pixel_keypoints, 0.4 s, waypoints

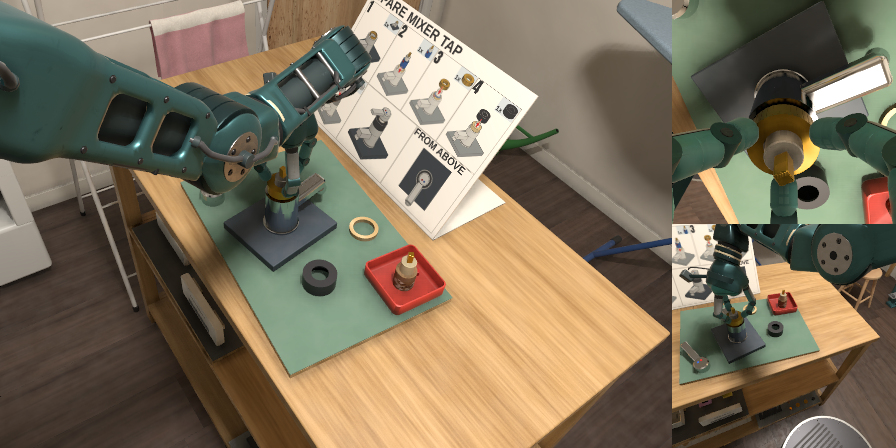R -85 -76 935, -9 67 73, 97 22 -8, 38, tips 0 -27 152, 24 14 152, -24 14 152. Base. Camera 778, 9 -67 -73

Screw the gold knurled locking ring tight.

R449341503440415517452447488t500500501i500500502m502499501 B500500500
